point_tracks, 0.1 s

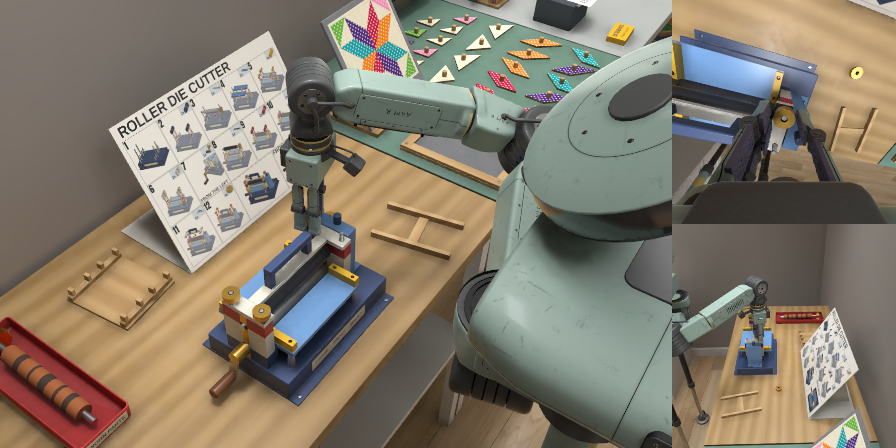R -39 -16 1247, -1 73 69, 36 -64 68, 33. Base. Camera 1022, 1 -73 -68
0: (310.5, 156.3, 1.165)
1: (305.6, 223.5, 1.229)
2: (317.7, 203.5, 1.265)
base: (0.000, 0.000, 0.000)

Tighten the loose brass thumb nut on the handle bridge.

0: (310.5, 156.3, 1.165)
1: (306.8, 221.3, 1.233)
2: (316.4, 205.6, 1.261)
